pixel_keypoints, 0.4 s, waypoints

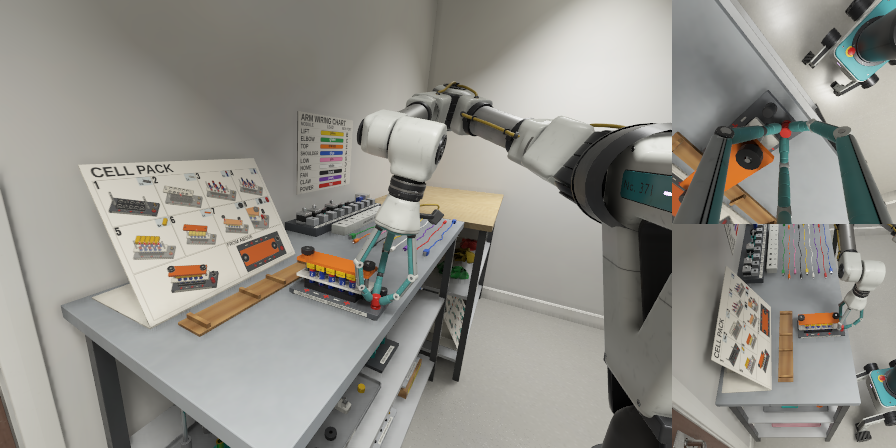R 78 139 583, -19 92 34, -17 31 -93, 13, tips 0 -11 199, 13 7 198, -11 7 199. Base. Camera 325, 5 -96 -27

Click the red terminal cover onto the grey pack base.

R555528503539600514538621491t500525489i466481482m532482483 B500500500
